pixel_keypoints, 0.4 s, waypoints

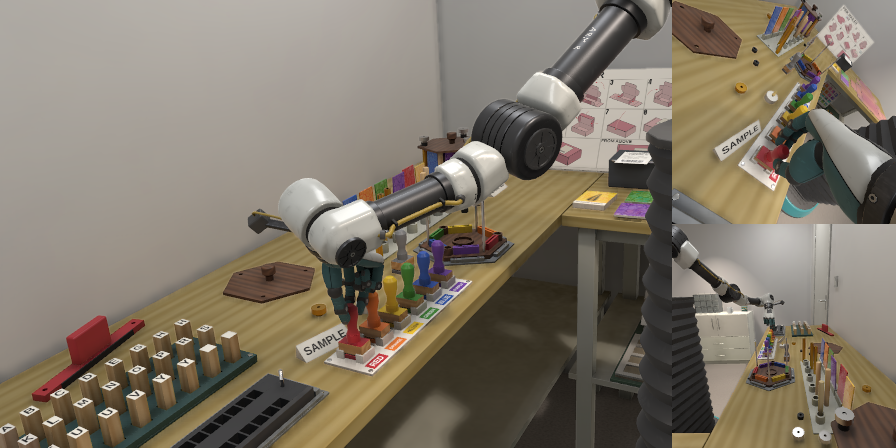R 21 133 1056, 10 94 32, 46 -32 83, 19, tips 13 29 123, 24 62 125, 6 63 125, -10 43 56, -22 42 51. Base. Camera 546, -10 -94 -32

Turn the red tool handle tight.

R506518499519637490509617506t501495500i500508500m500508500r500498507l500499505 B500500500
